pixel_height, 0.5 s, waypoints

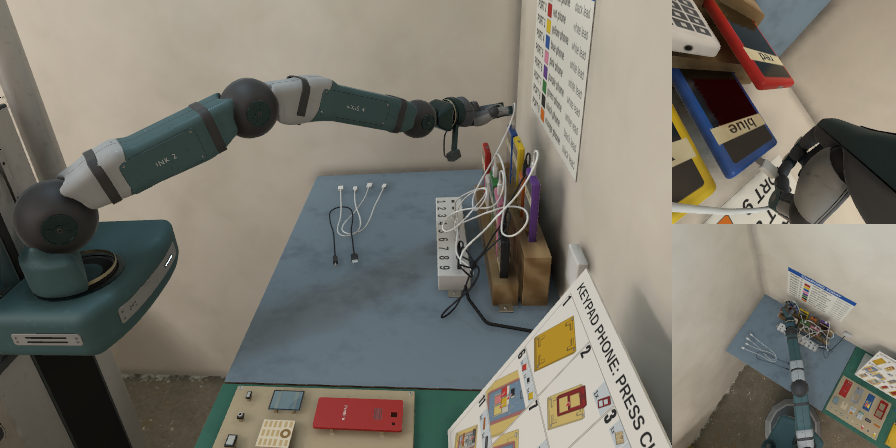R 348 356 1131, 99 -9 -11, 13 28 95, 0, tips 17 38 107, 19 51 109, 7 46 62. Base. Camera 606, -5 46 89, 99 11 0

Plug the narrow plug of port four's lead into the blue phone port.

R515110250527502495500t503517490i503485488m500500500 B500500500
